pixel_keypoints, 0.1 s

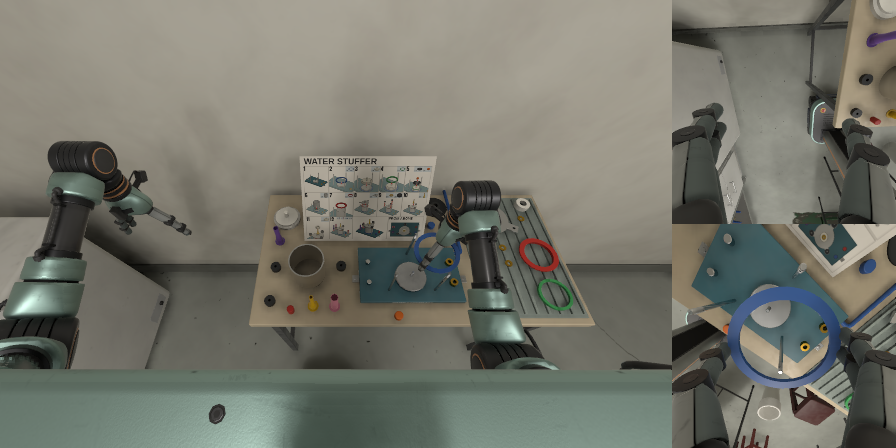R 278 73 743, 0 54 84, 73 -58 37, 117, tips 0 -68 146, 12 66 147, -12 66 147. L -454 11 688, 0 54 84, 100 8 -5, 126, tips 0 75 145, 12 -74 147, -12 -74 147. Base. Head 0 57. Camera 1654, 0 -54 -84

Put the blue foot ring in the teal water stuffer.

R603511514577567514600523511t500511503i500491502m500491502 L291462500 B500500500
